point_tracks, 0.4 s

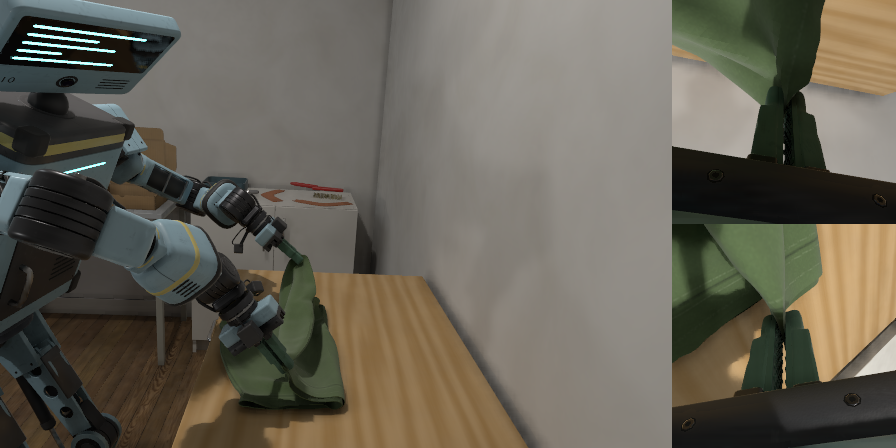R -95 259 939, 58 79 20, 81 -57 -13, 5. L -100 89 1333, 73 66 18, 1 -27 96, 4. Base. Camera 1370, 6 -96 -26
0: (243.5, 314.3, 0.915)
1: (278.4, 366.6, 0.941)
2: (289.2, 359.3, 0.937)
10: (262.5, 226.8, 1.312)
11: (297.3, 255.4, 1.344)
12: (296.6, 258.3, 1.321)
base: (0.000, 0.000, 0.000)

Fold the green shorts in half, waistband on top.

0: (234.7, 319.7, 0.918)
1: (272.6, 369.9, 0.943)
2: (280.9, 363.8, 0.940)
10: (248.7, 234.3, 1.315)
11: (285.1, 261.4, 1.346)
12: (284.4, 264.0, 1.326)
